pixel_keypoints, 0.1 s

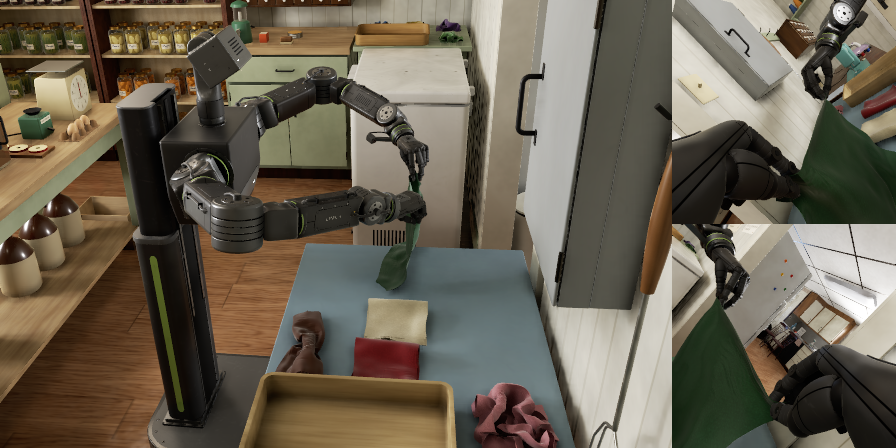R 180 -8 1501, 40 60 70, 63 -73 26, 0, tips 13 38 102, 19 46 105, 4 44 104, -8 36 47, -19 35 43. L 209 -125 1715, 21 98 -1, -29 7 95, 0, tips 12 -35 106, 22 -43 106, 2 -39 106, -8 -36 47, -18 -35 43. Base. Camera 1675, -3 -88 -47

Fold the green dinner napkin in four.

R564450502t501505498i500496499m501498499r500500500l501500500 L572366502579434504583431500t501483495i496508497m502507496r500501501l500500500 B500500500
